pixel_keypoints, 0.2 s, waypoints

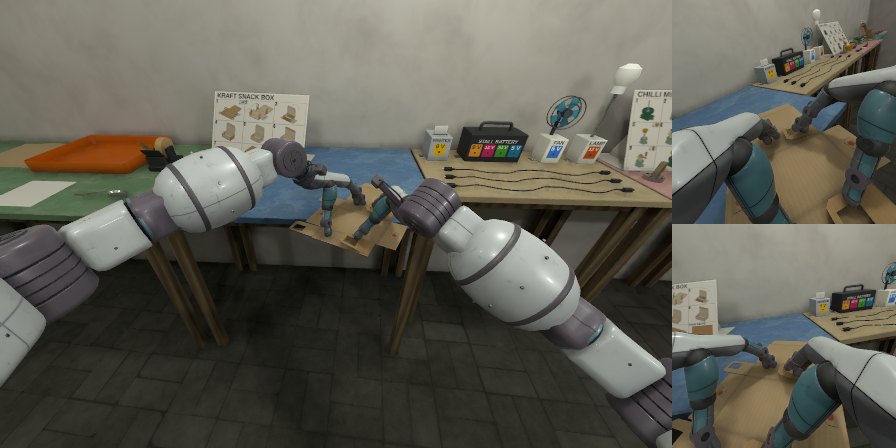R 91 -14 711, -51 43 74, 47 -58 66, 116, tips 21 -10 153, 30 126 155, 6 126 154. L 28 -21 751, 30 85 43, -56 52 -64, 119, tips 21 27 144, 30 -143 146, 6 -143 146. Base. Head -2 36. Camera 1237, 0 -81 -59

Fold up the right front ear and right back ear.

R560460512520515516538474507t500500500i500500500m500500500 L496431508495509503521473505t501500500i500500499m499500501 B501500500 E498500
